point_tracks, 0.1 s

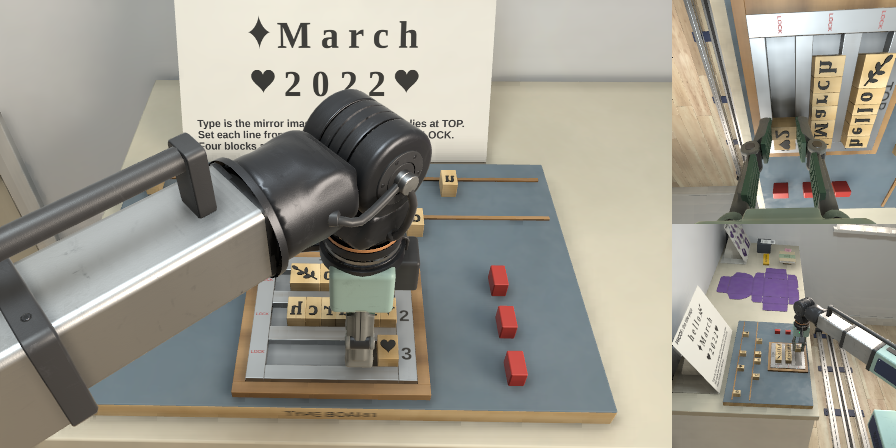R 22 108 615, 1 70 72, 2 -72 70, 27. Camera 584, -1 -70 -72
0: (360.8, 252.8, 0.529)
1: (358.1, 356.8, 0.598)
2: (358.0, 315.7, 0.631)

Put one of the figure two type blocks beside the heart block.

0: (363.4, 258.5, 0.534)
1: (360.4, 356.9, 0.606)
2: (360.2, 323.7, 0.633)
